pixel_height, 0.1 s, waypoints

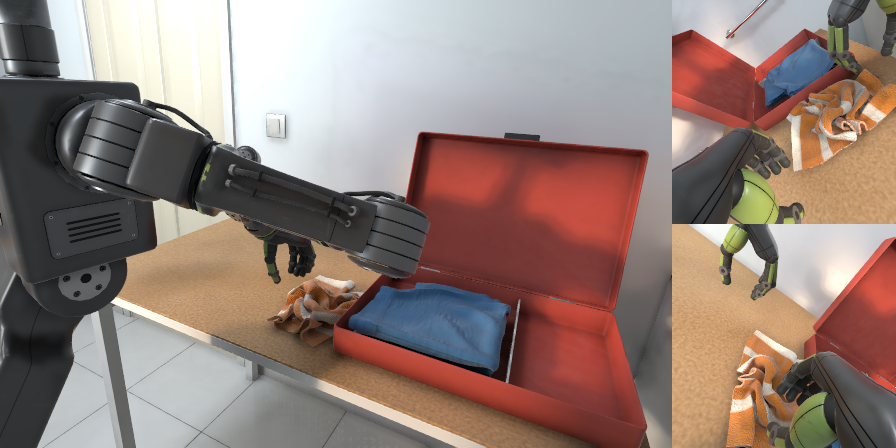R -95 375 756, 3 100 5, 61 -6 79, 32, tips 15 23 124, 21 71 125, 4 71 125, -13 71 121, -27 73 109. L -123 372 988, 7 100 -3, -94 8 34, 43, tips 15 -18 124, 21 -76 125, 4 -76 126, -13 -76 121, -27 -78 109. Base. Camera 501, 1 33 95, 100 -4 0

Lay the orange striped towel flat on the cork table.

R266288099501523499504t500498500i500501500m500501500r500501500l500501500 L308248092500503499493t500497500i500502500m500502500r500501500l500501500 B500500500
